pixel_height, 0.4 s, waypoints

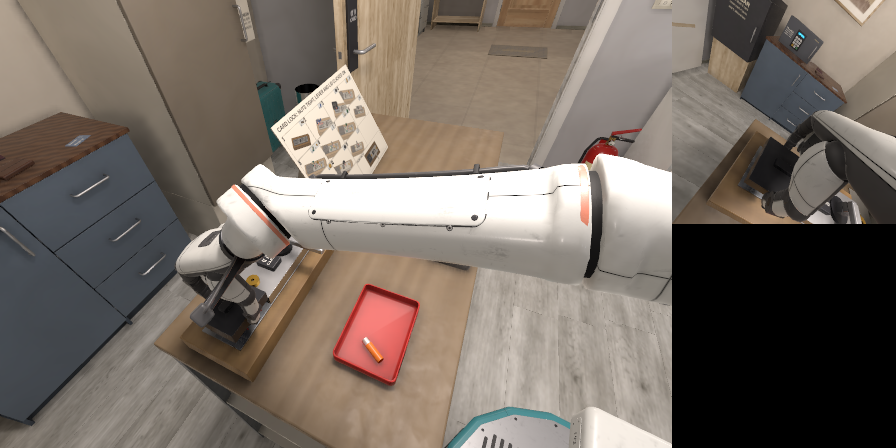R -225 479 292, -1 100 0, -90 -1 44, 55, tips 24 15 177, 22 119 178, 9 64 89, -14 61 80, -31 59 72. Base. Camera 581, -5 70 71, 100 7 0

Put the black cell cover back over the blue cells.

R230306089501500500484t503552488i505448487m500500500r500500500l501500500 B500500500
